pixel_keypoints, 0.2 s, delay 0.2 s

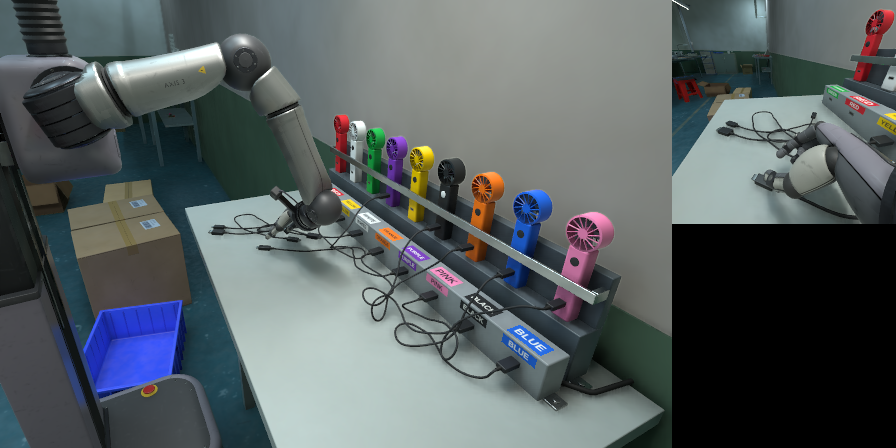R -149 18 948, -73 57 37, 12 -43 90, 11, tips 13 22 104, 13 55 105, 6 36 62, -8 34 55. Base. Camera 1269, 1 -90 -43

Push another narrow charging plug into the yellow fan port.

R469482503430533500435522507t499500500i499501500m500500500r500500501 B500500500
